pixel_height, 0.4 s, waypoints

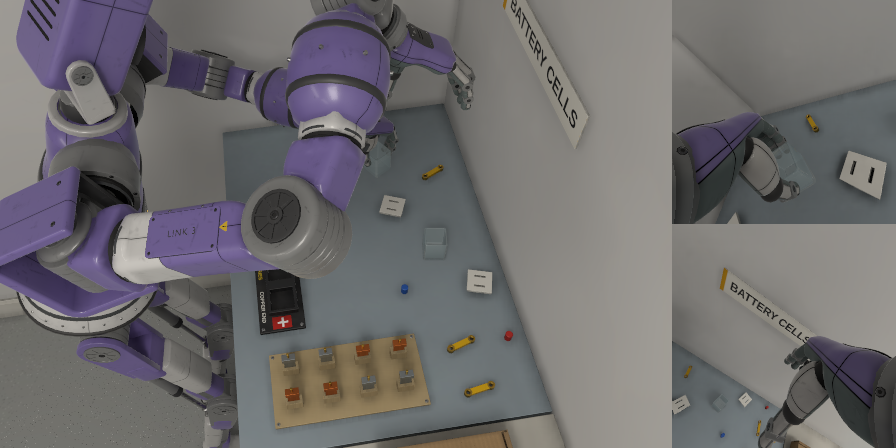R 99 633 674, 0 100 0, 99 0 15, 96, tips 15 -12 123, 21 106 124, 4 106 125, -13 107 122. L 57 1089 967, 0 100 0, -77 0 -64, 43, tips 15 -17 124, 24 -74 125, 6 -75 125, -10 -40 60. Base. Camera 1179, -3 82 58, 100 4 0

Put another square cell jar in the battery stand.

R419095547 L352170117500516500485t502480496i499509499m500509498r500499498
